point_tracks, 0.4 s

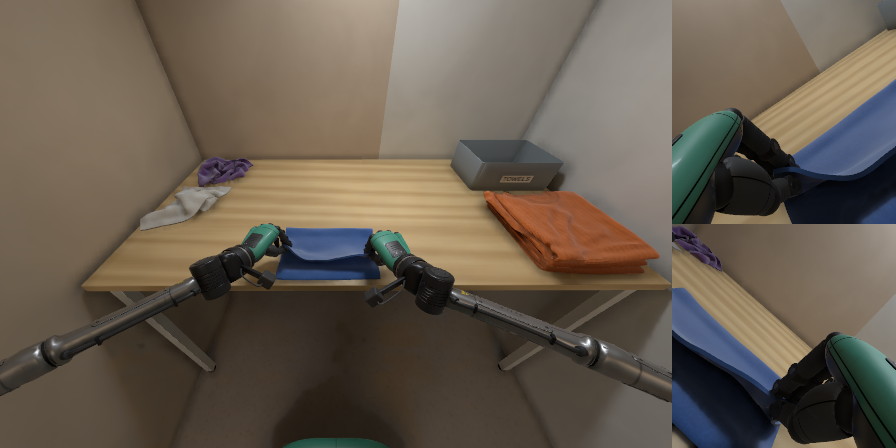R 91 78 593, -18 29 94, -29 -93 23, 0, tips 16 43 123, 23 52 126, 5 47 125, -13 47 122, -28 49 109. L -137 62 610, 29 31 91, -22 94 -25, 0, tips 17 -42 125, 23 -53 127, 6 -50 126, -13 -47 122, -28 -49 110. Base. Head 0 34. Camera 507, 0 -75 -66
0: (387.5, 243.1, 0.480)
1: (370.5, 256.0, 0.590)
2: (368.0, 248.7, 0.595)
3: (0.016, 0.043, 0.123)
4: (0.023, 0.052, 0.126)
5: (0.005, 0.047, 0.125)
6: (-0.013, 0.047, 0.122)
7: (-0.028, 0.049, 0.109)
10: (258.2, 234.1, 0.501)
11: (283.5, 249.2, 0.607)
12: (285.5, 242.1, 0.612)
13: (0.017, -0.042, 0.125)
14: (0.023, -0.053, 0.127)
15: (0.006, -0.050, 0.126)
16: (-0.013, -0.047, 0.122)
17: (-0.028, -0.049, 0.110)
base: (0.000, 0.000, 0.000)
head: (0.001, 0.602)

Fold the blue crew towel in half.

0: (389.7, 223.2, 0.459)
1: (371.7, 241.0, 0.569)
2: (369.2, 233.6, 0.574)
3: (0.022, 0.081, 0.099)
4: (0.018, 0.024, 0.112)
5: (0.005, 0.036, 0.118)
7: (-0.028, 0.050, 0.109)
10: (255.3, 216.7, 0.479)
11: (281.7, 236.2, 0.585)
12: (283.9, 228.9, 0.590)
13: (0.022, -0.085, 0.098)
14: (0.018, -0.024, 0.112)
15: (0.006, -0.037, 0.118)
17: (-0.028, -0.050, 0.110)
head: (0.001, 0.600)
